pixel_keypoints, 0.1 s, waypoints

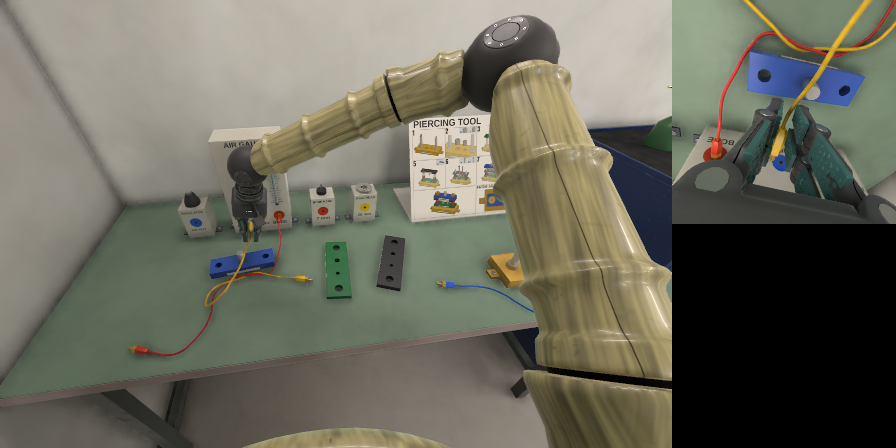R -235 20 777, -21 62 76, -96 1 -27, 14. Base. Camera 621, 0 -77 -64

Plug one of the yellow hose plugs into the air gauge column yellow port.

R421467533426509529416509531 B500500500
